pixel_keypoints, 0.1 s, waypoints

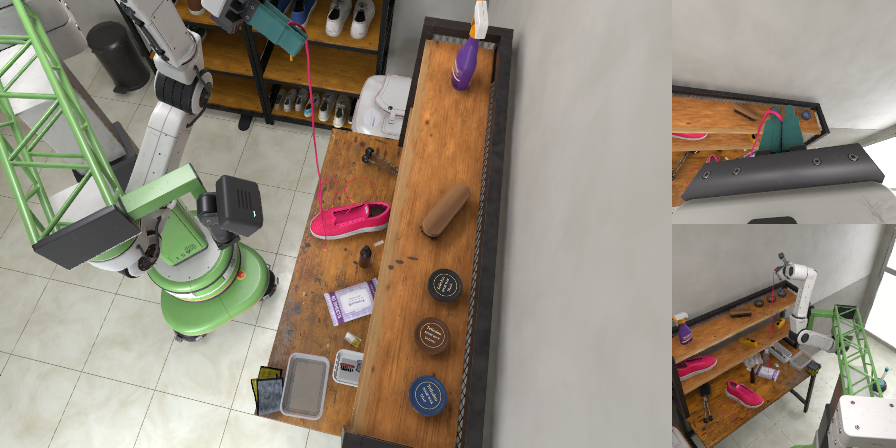R -59 -259 604, 80 57 19, -23 58 -78, 6. Camera 1517, -1 -41 -91

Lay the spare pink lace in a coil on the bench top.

R402170556471247551466253560
